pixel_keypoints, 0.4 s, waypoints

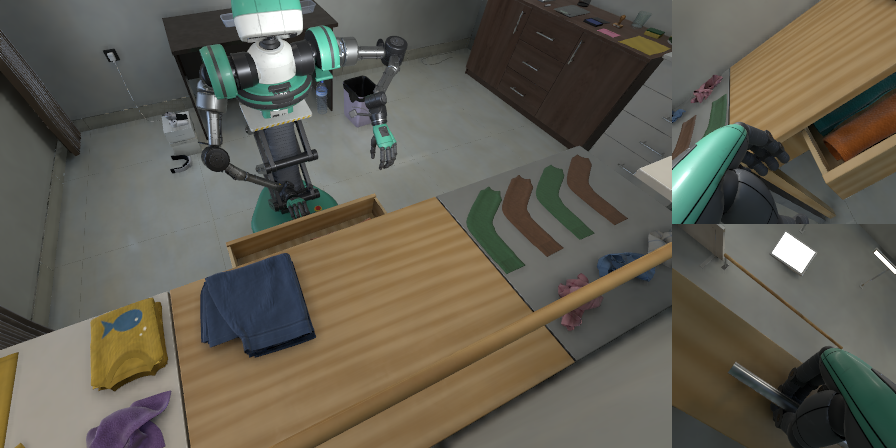R -115 -6 1295, 38 91 -16, 18 -24 -95, 0, tips 14 43 122, 21 49 122, 5 49 121, -12 47 120, -27 53 108. L 163 -246 1233, -7 68 73, -41 -68 60, 56, tips 15 -11 124, 21 -82 126, 4 -82 125, -12 -82 122, -28 -85 109. Base. Camera 1738, 1 -61 -80

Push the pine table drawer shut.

R462458493472498494472496494t506527485i499490495m500499500r500500500l500499500 L546364500536396503546415497t500501500i500500500m500499501r500499501l500500500 B510500500
